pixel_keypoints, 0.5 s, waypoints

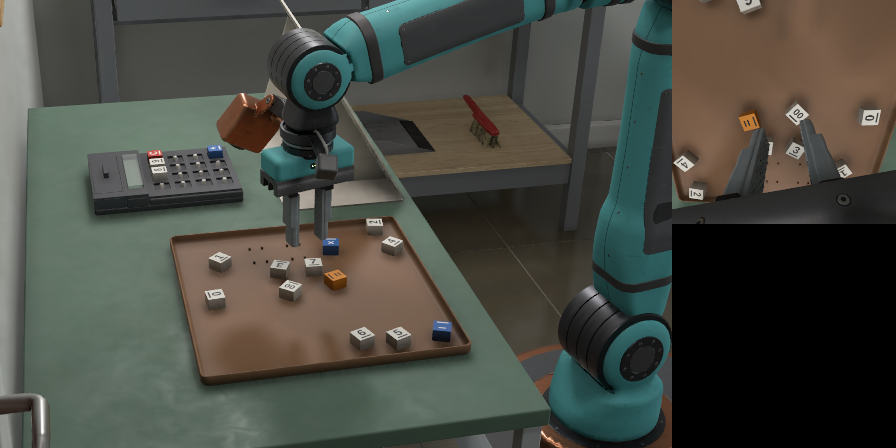R -38 11 1455, -2 88 47, -87 22 -45, 31. Base. Camera 791, 2 -89 -46

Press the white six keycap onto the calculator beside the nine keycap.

R523472450537595452503609451
